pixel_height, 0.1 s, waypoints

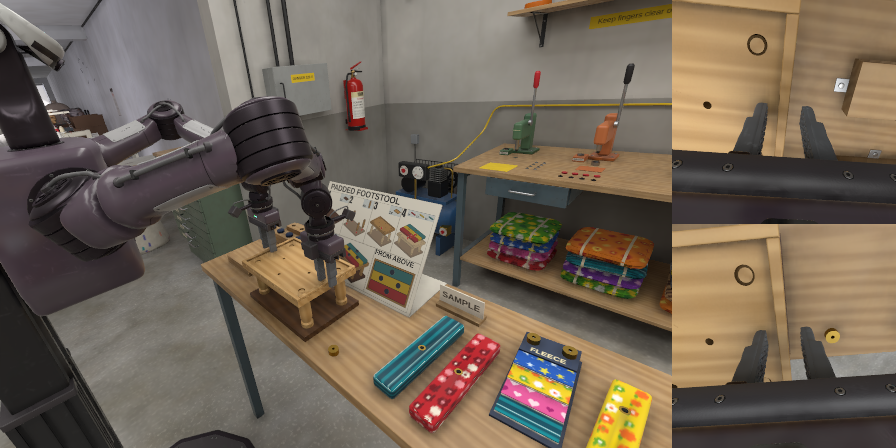R -69 452 684, 0 100 0, 67 0 -74, 32. L -250 450 887, -1 100 0, -67 0 74, 32. Base. Camera 589, -4 41 91, 99 10 0

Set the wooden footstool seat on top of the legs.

R327271158500501500540 L267238161500500498537 B500500500
